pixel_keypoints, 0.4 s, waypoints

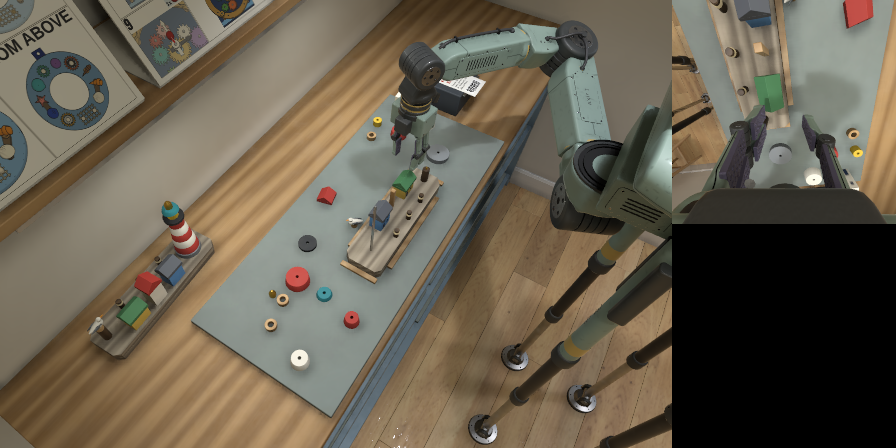R 166 -164 1138, 0 57 82, -75 -54 38, 47. Base. Camera 977, -1 -57 -82

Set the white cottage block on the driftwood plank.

R575292553575364545563337553 B500500500
